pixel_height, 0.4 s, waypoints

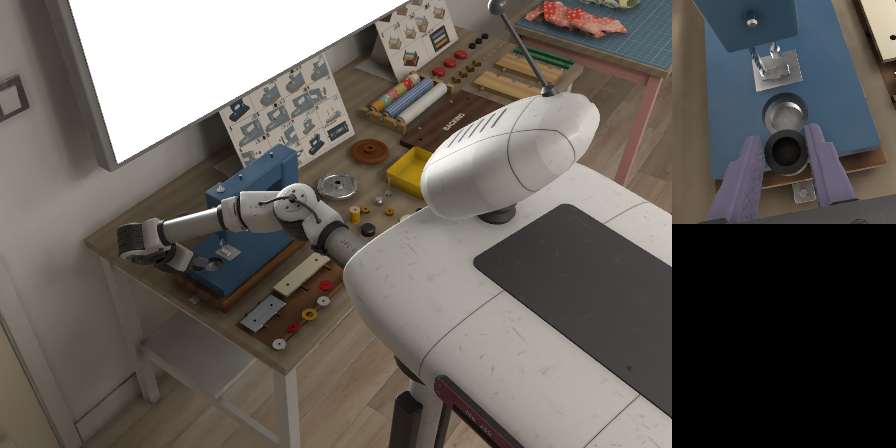R -322 1146 1166, 40 74 54, 80 0 -60, 31. Base. Camera 1266, 0 66 75, 100 0 0

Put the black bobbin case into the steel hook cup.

R209253103500500499497 B500500500
